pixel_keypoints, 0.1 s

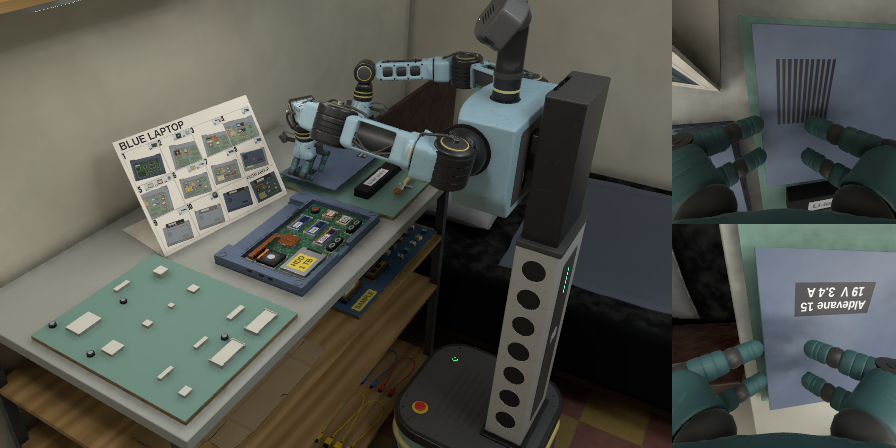R 73 -265 2075, -8 91 41, -51 32 -80, 34, tips 19 -26 110, 19 25 109, -19 25 109, -19 -25 109. L -71 -137 1872, 8 77 64, 52 -58 63, 34, tips 19 25 110, 19 -25 110, -19 -25 110, -19 25 110. Base. Camera 1740, 0 -85 -53

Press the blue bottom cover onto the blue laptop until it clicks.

R525324501527376503516383500t500500499i500501500m500501500r500499500 L470380502479427500470440504t500500500i500500500
